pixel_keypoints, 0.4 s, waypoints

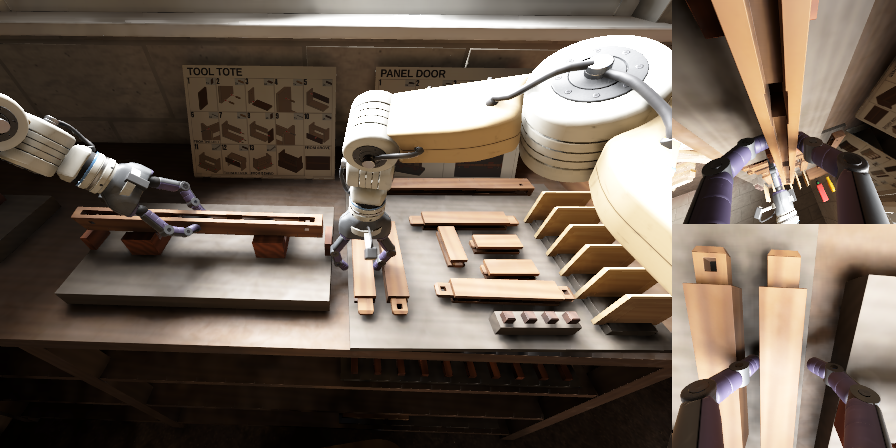R 51 83 582, 0 72 70, -100 0 0, 50, tips 0 -34 146, 0 33 147. L -272 -12 551, 59 41 70, 5 -88 47, 19, tips 0 16 146, 0 -19 146. Base. Head -8 44. Camera 501, 0 -71 -70

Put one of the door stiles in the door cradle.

R528498504541560504505560503t500500500i500501500 L291445495361483489357499502t500470484i500546468 B500500500
